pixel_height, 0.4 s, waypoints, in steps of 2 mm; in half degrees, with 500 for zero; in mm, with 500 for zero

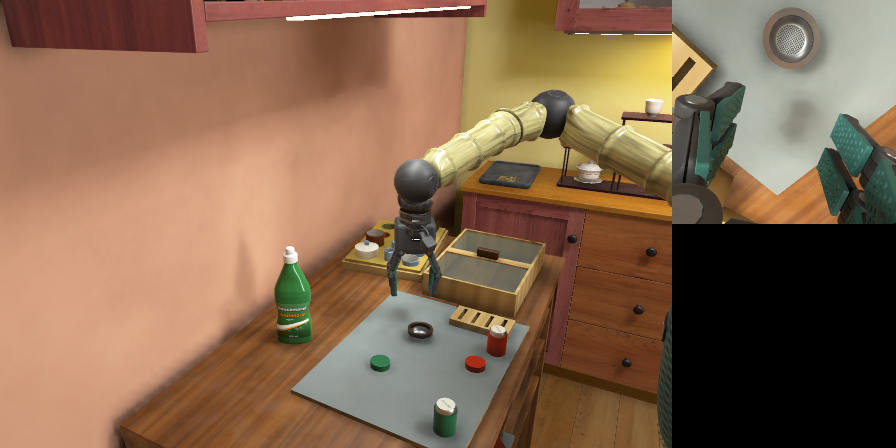R 152 560 1013, 1 100 0, -100 1 6, 69. Camera 1408, -1 38 92, 100 2 0

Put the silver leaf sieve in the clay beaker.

R421310411499500501500
